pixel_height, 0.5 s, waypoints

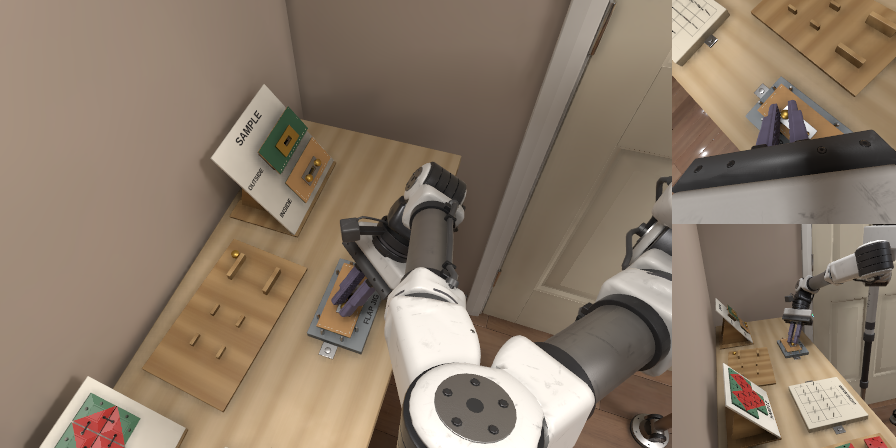R -29 671 331, -58 74 -34, -51 0 86, 13. Camera 715, -5 81 58, 100 6 0

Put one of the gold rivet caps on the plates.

R343302043500500500512
